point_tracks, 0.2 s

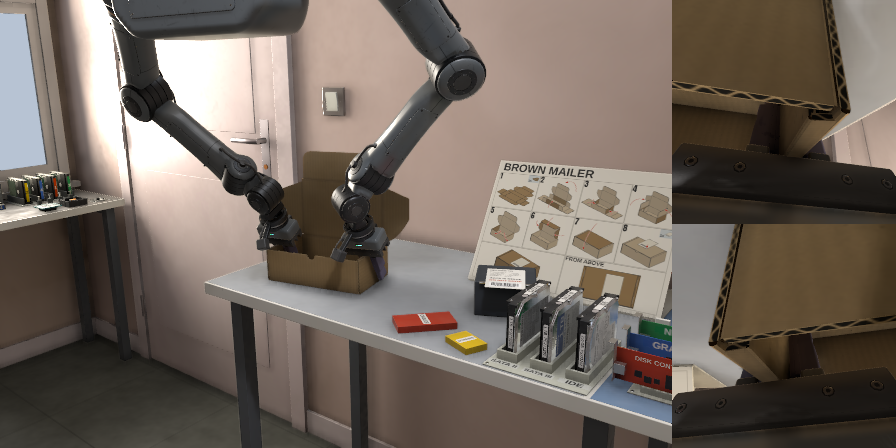R 95 113 1494, 31 76 57, -85 -5 52, 16. L -116 91 1611, 24 76 60, -87 -11 48, 14. Base. Camera 1307, -3 -97 -25
0: (361.0, 232.7, 1.425)
1: (382.2, 271.7, 1.485)
2: (368.8, 270.4, 1.503)
10: (275.5, 223.0, 1.539)
11: (283.8, 258.2, 1.619)
12: (295.0, 259.9, 1.603)
base: (0.000, 0.000, 0.000)

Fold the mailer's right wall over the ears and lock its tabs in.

0: (365.2, 233.4, 1.421)
1: (392.6, 273.3, 1.470)
2: (368.8, 271.1, 1.505)
10: (279.5, 223.8, 1.534)
11: (283.6, 258.3, 1.621)
12: (303.3, 261.6, 1.592)
